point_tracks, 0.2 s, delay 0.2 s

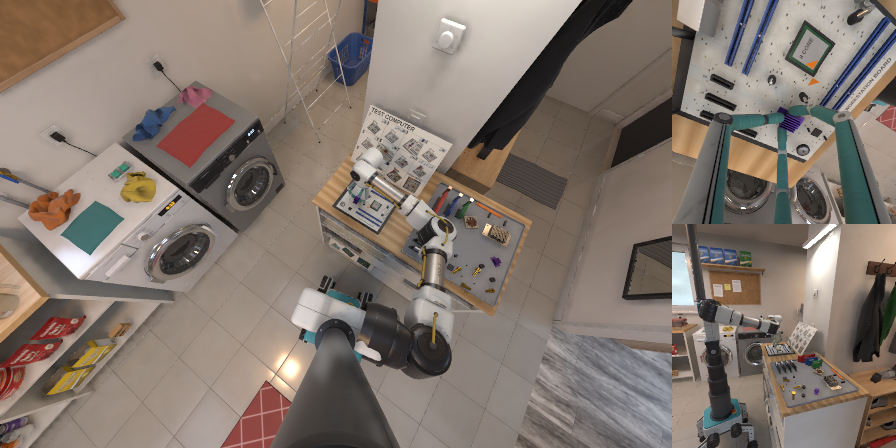R 114 -136 1146, -8 39 92, -57 74 -36, 15, tips 0 -6 194, 17 6 199, -17 6 199. Base. Camera 1059, 0 -36 -93
0: (361.7, 183.5, 1.036)
1: (359.1, 194.1, 1.153)
2: (355.4, 198.8, 1.140)
3: (0.000, -0.006, 0.194)
4: (0.017, 0.006, 0.199)
5: (-0.017, 0.006, 0.199)
base: (0.000, 0.000, 0.000)

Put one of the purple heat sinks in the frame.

0: (361.3, 184.1, 1.036)
1: (359.4, 193.9, 1.154)
2: (354.5, 200.3, 1.137)
3: (0.000, -0.015, 0.196)
4: (0.022, 0.011, 0.199)
5: (-0.022, 0.011, 0.199)
